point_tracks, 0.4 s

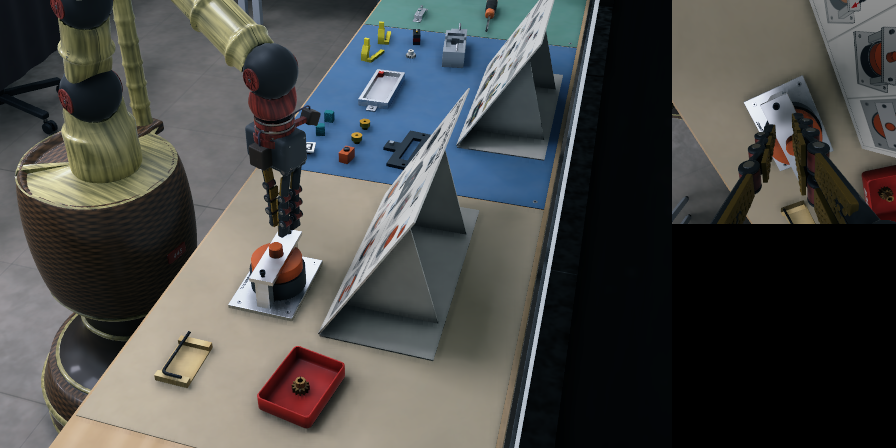R -93 -10 1364, 2 79 61, 77 38 -52, 20. Base. Camera 933, -2 -80 -60
0: (276.4, 158.4, 1.291)
1: (272.3, 213.0, 1.375)
2: (289.4, 221.8, 1.354)
base: (0.000, 0.000, 0.000)

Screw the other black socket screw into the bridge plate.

0: (271.9, 164.8, 1.274)
1: (264.8, 225.7, 1.345)
2: (288.2, 222.7, 1.350)
